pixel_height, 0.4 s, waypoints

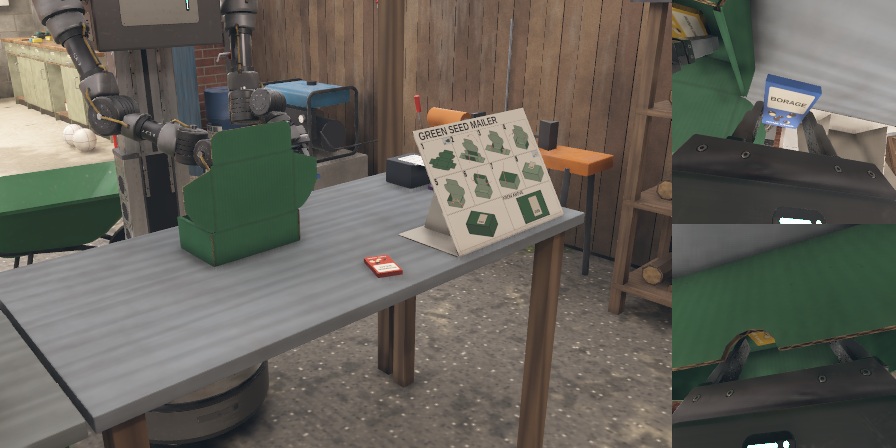R -232 546 1440, 33 86 -39, 76 0 65, 102. L -97 437 1577, 41 77 -49, 77 0 64, 54. Base. Camera 574, -1 34 94, 100 2 0

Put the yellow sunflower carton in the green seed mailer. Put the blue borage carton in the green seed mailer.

R230199114500500500478 L300172138500500500495 B500500500
